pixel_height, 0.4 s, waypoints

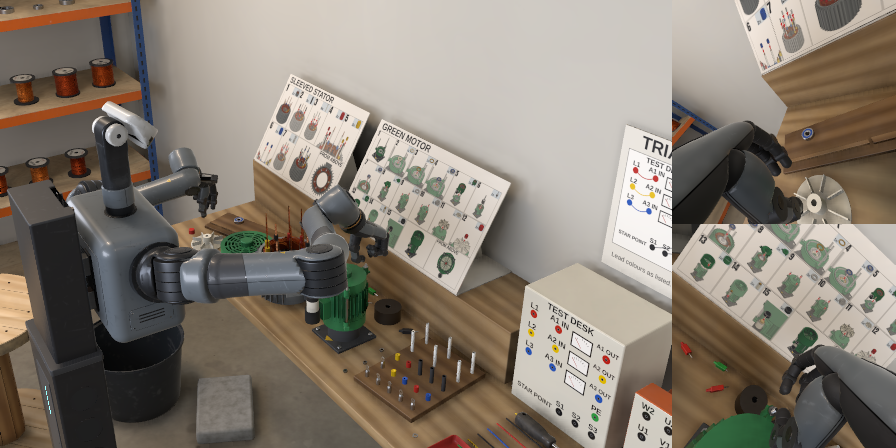R 82 1091 1804, -1 100 -1, 83 1 56, 7, tips 18 30 108, 25 63 109, 6 44 75, -13 40 66. L -383 1174 2236, 0 100 -1, -22 -1 -98, 36, tips 17 -20 123, 26 -73 125, 6 -73 125, -13 -40 67. Base. Camera 1292, 0 48 88, 100 0 0

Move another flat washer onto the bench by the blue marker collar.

R367267177500500500501t499500500i500500500m500500500r500500500 L206208119500500500499t500500500i500501500m500500500r500500500 B500500500
